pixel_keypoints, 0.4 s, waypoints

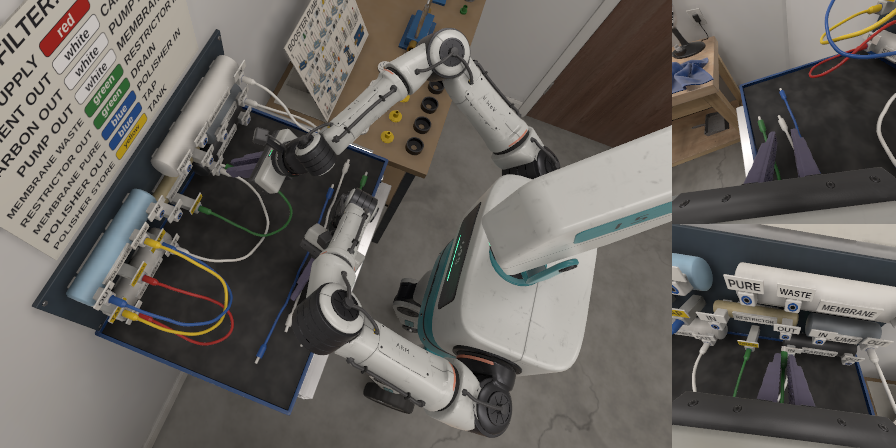R -224 -125 986, -73 0 69, 35 -85 38, 12. L -74 168 989, -47 78 40, -82 -56 14, 27. Base. Camera 1030, 10 -37 -92

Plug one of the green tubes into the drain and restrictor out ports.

R426404499391418502396406497 L491550500458601500475619500 B500500500
